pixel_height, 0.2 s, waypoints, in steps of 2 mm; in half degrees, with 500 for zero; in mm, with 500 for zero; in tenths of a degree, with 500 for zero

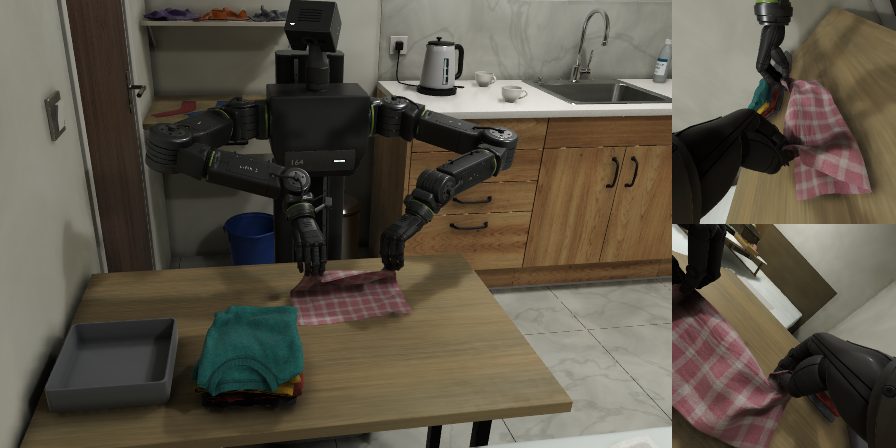R -26 640 1136, 8 97 -23, 33 -24 -91, 0, tips 13 42 101, 18 47 105, 3 46 104, -11 42 102, -24 45 92. L 142 640 1176, -5 97 -22, 83 16 54, 0, tips 14 -39 102, 16 -50 106, 3 -45 104, -11 -41 102, -23 -43 92. Base. Camera 1489, 1 42 91, 100 -2 0

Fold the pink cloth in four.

R315279418500501500500t504520487i499484492m501494497r500500500l500500500 L392272418505506499500t503476486i500520491m500506497r500500500l500500500
